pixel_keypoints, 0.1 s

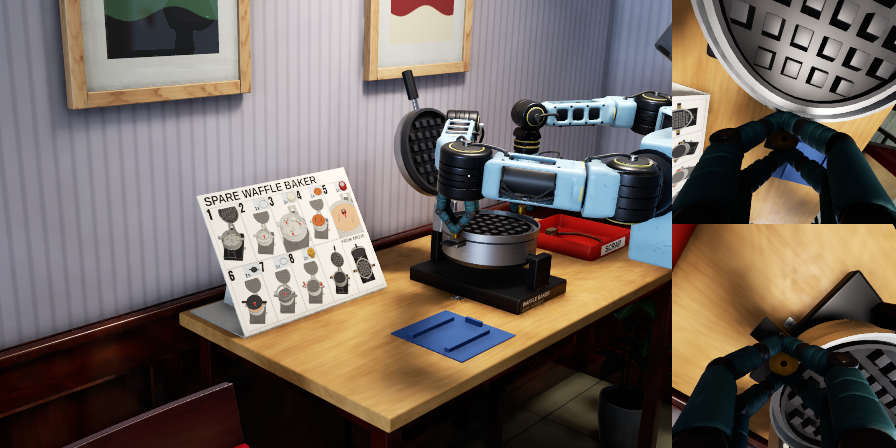R 448 -44 1920, -1 96 28, -4 28 -96, 0, tips 19 -8 130, 19 4 129, -19 6 131, -19 -5 130. L 265 3 1747, -1 96 28, 89 14 -43, 0, tips 20 2 128, 19 -5 130, -19 -1 130, -19 6 130. Base. Camera 664, 1 -96 -28

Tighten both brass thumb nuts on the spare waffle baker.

R687398500685470499681472501t500510495i500485492m500482490r500516491 L622420499621502497616498502t499493497i500516490m500515491r500482490 B500500500
